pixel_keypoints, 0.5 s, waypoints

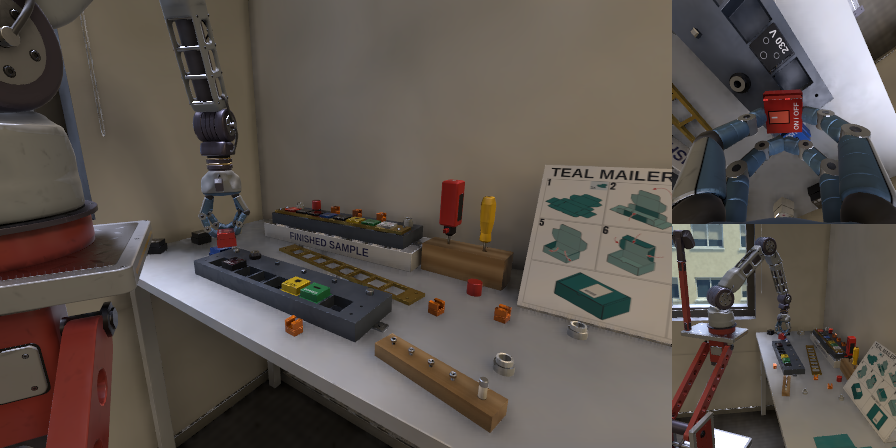R -279 13 830, 1 97 25, -96 8 -28, 32, tips 18 -24 145, 18 24 146, -18 4 141, -18 -5 141. Camera 324, -1 -97 -25

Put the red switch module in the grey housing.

R374449459387519469373525452t501543474i499442454m500458459r500543460
